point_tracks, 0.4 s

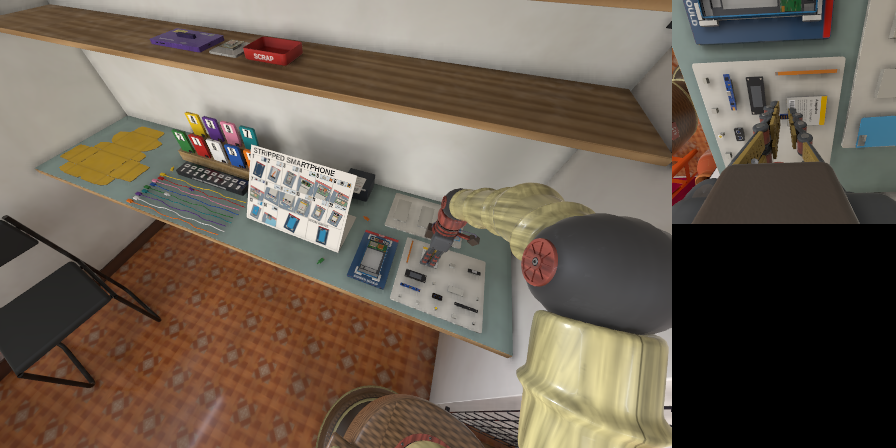R 317 120 849, 1 61 79, 38 -73 56, 13. Camera 1614, 0 -61 -79
0: (438.9, 238.2, 0.754)
1: (426.8, 261.9, 0.839)
2: (428.4, 254.0, 0.858)

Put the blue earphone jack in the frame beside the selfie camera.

0: (408.4, 222.1, 0.793)
1: (399.6, 245.7, 0.880)
2: (401.6, 239.1, 0.897)
